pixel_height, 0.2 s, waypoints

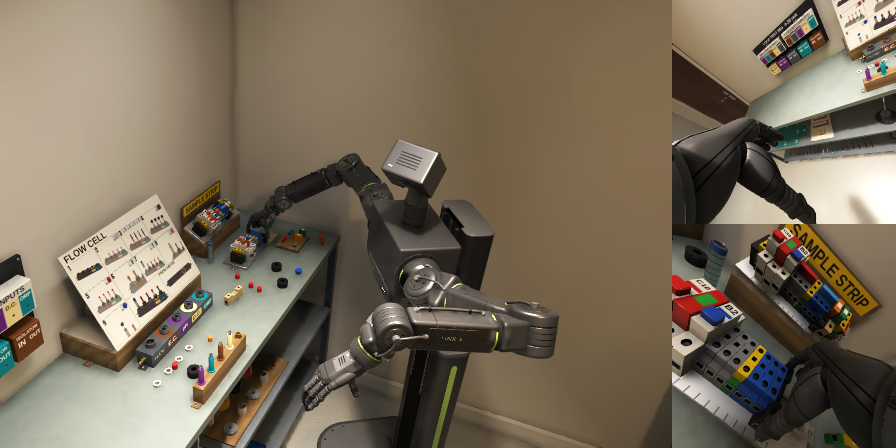R -211 1147 1893, 0 100 -1, -93 0 35, 51, tips 12 -4 105, 12 82 105, 6 37 52, -9 36 47, -18 35 43. L 61 842 797, 0 100 0, 98 0 21, 81, tips 13 10 103, 18 -89 104, 3 -90 105, -11 -90 102, -24 -88 86. Base. Camera 1193, 4 49 87, 100 -8 0

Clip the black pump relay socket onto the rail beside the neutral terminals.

R257235034501499500484t504544496i502459497m500500501r500500501l501499501 L330394351 B500500500
